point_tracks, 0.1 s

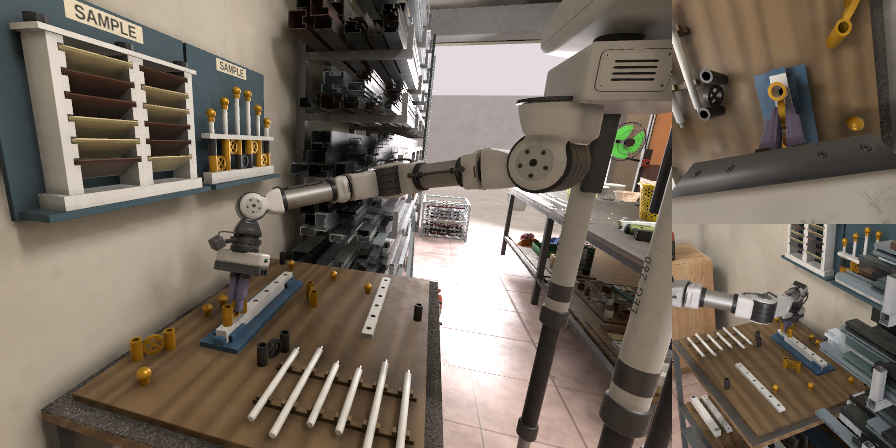R -223 181 751, -13 99 -10, -96 -10 25, 7. Base. Camera 447, 4 -97 -24
0: (243.2, 250.8, 0.763)
1: (240.2, 305.4, 0.748)
2: (229.3, 303.4, 0.755)
base: (0.000, 0.000, 0.000)

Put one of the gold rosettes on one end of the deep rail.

0: (243.4, 251.0, 0.763)
1: (244.1, 306.4, 0.745)
2: (225.7, 302.9, 0.757)
